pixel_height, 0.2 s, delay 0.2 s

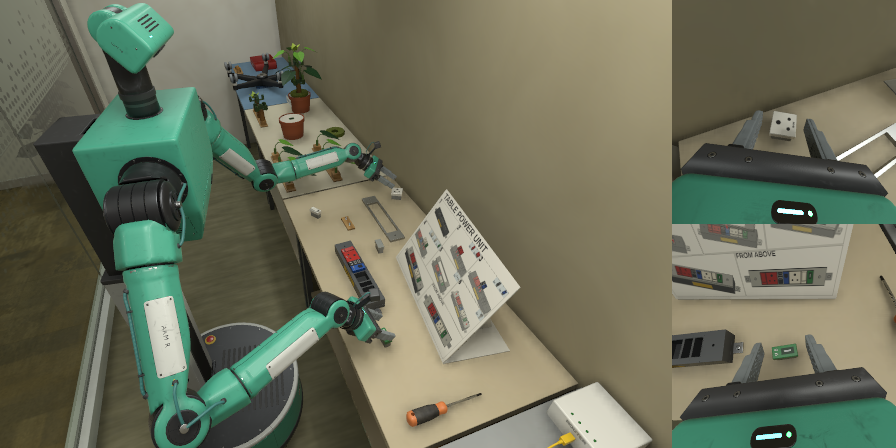R 91 862 642, 65 70 28, 39 0 -92, 60. L 198 865 1372, 81 56 -18, -22 0 -97, 60. Base. Camera 942, -3 62 78, 100 4 0

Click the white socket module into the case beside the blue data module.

R383325080 L393182067499500499500
